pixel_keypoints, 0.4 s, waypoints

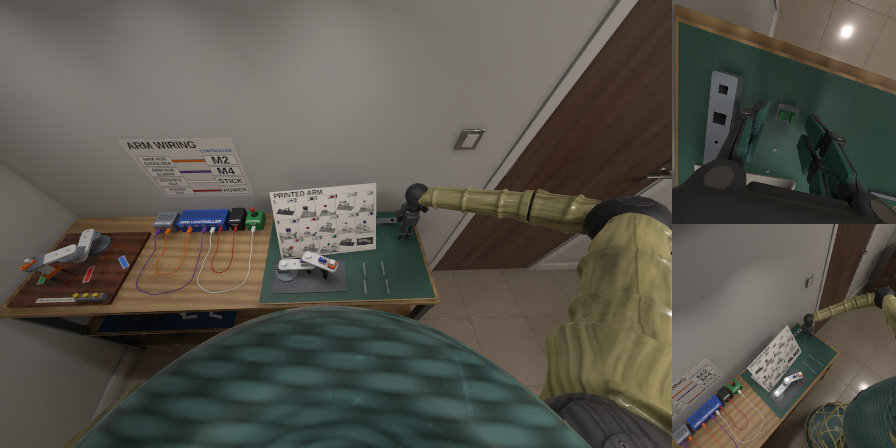R 300 32 1010, 0 60 80, 4 80 -60, 49. Head 4 52. Camera 883, 0 -61 -79

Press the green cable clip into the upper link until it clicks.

R571489515562506509565521518 E501500
